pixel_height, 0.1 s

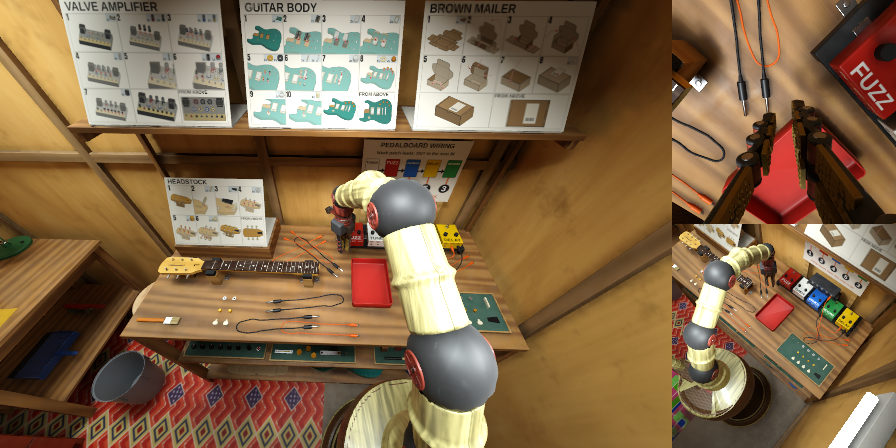R 32 772 624, 1 100 0, 70 -1 72, 17. Base. Camera 900, 0 71 70, 100 0 0

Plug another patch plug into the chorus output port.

R338250112500505501500 B500500500
